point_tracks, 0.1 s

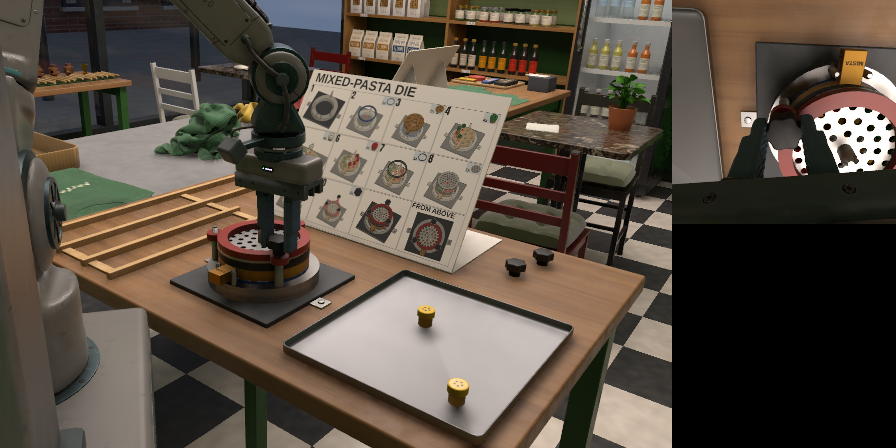R -78 22 869, -3 93 36, -86 -21 46, 28. Base. Camera 437, 3 -93 -36
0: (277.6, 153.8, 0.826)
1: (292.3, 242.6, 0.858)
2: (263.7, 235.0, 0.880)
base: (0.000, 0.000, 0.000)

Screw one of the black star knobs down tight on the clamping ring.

0: (278.2, 152.9, 0.826)
1: (297.6, 242.9, 0.855)
2: (259.9, 233.0, 0.884)
